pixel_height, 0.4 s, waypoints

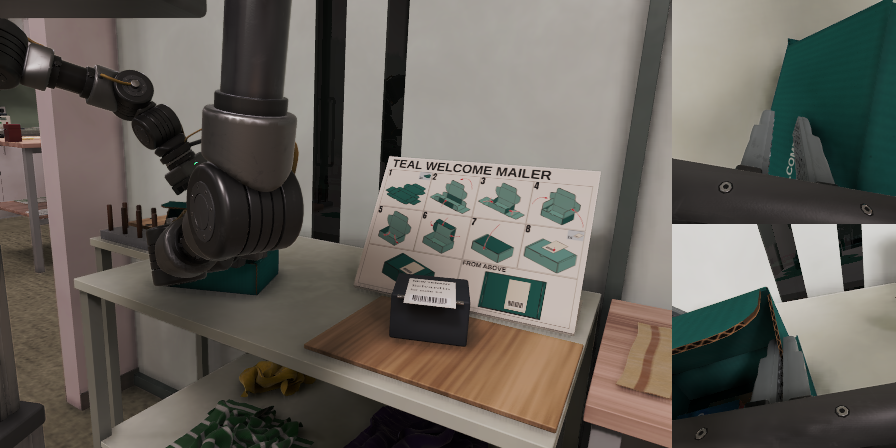R -153 239 950, 24 11 96, 97 6 -25, 2. L -252 206 1034, 54 83 10, -13 20 -97, 20. Base. Camera 350, 1 22 98, 100 -3 0

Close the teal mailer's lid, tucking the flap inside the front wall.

R256235110500500500528 L216209144500500500500
